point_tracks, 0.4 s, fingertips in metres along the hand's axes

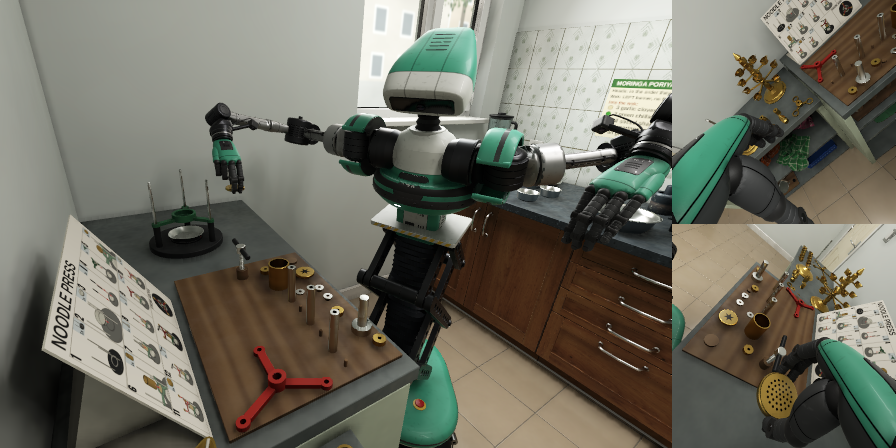R -306 -114 1015, -5 92 38, 46 36 -82, 49, tips 15 14 125, 24 78 125, 6 78 125, -10 42 56, -22 42 51. L 436 16 571, -5 92 39, 90 -12 42, 96, tips 15 12 123, 21 -106 124, 4 -106 125, -13 -107 122, -28 -104 102. Base. Camera 539, 5 -92 -39
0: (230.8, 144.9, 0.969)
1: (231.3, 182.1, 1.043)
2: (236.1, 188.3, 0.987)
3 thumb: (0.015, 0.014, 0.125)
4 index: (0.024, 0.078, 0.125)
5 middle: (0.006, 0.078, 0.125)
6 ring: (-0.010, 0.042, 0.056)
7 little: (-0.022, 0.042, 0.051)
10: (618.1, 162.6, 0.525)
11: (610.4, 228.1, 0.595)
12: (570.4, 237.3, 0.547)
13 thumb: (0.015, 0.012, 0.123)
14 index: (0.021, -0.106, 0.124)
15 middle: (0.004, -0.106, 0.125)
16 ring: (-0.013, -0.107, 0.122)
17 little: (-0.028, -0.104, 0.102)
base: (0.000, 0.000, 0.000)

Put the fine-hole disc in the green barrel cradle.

0: (202.6, 118.6, 0.963)
1: (208.3, 158.2, 1.034)
2: (204.8, 162.3, 0.985)
3 thumb: (0.016, 0.030, 0.122)
4 index: (0.023, 0.070, 0.124)
5 middle: (0.006, 0.069, 0.123)
10: (618.4, 162.6, 0.525)
11: (610.6, 228.1, 0.596)
12: (570.6, 237.2, 0.547)
